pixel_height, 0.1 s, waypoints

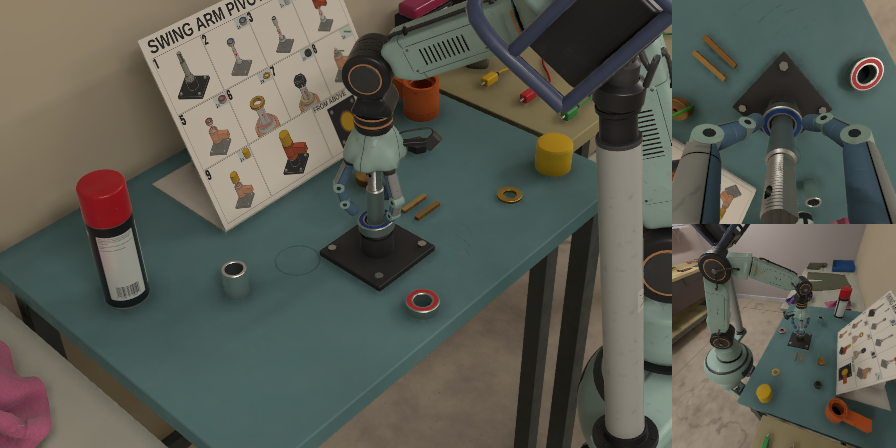R 13 1000 1279, 0 100 0, -47 0 -88, 52, tips 0 -34 147, 27 16 146, -31 19 148. Base. Camera 1104, -3 63 78, 100 5 0

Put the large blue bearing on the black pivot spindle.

R377201108501499500498t500500500i501500500m503498499 B500500500
